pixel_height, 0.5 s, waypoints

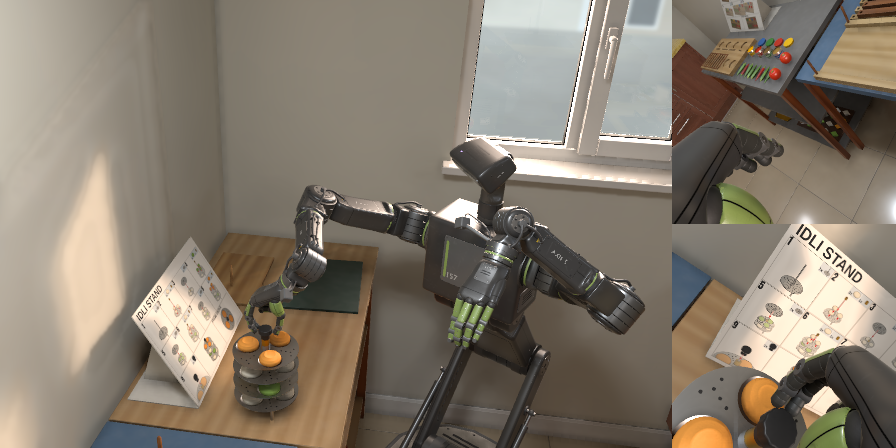R -143 967 1335, 0 100 1, -96 0 28, 38, tips 15 21 124, 24 73 125, 7 74 125, -10 42 60, -22 40 54. L 291 772 1094, 0 100 0, 63 0 78, 96, tips 15 12 123, 21 -106 124, 4 -106 125, -13 -107 122, -28 -104 102. Base. Camera 1194, 1 45 89, 100 -3 0

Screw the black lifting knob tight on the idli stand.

R265327227499380499501t500500500i500500500m500500500r500498506l500499504 L467323423500500500500 B500500500
